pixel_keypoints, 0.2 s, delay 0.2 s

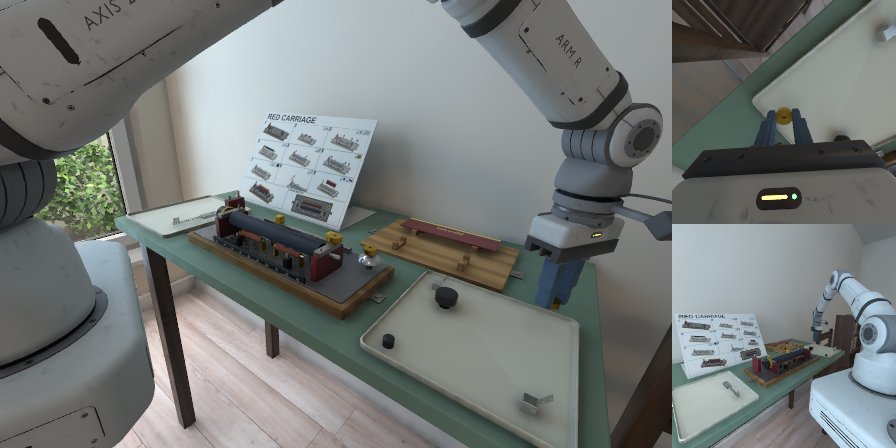R 311 103 443, -3 93 37, -94 11 -33, 22. Base. Camera 307, 4 -93 -37

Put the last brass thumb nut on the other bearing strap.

R697422520674539519675547514
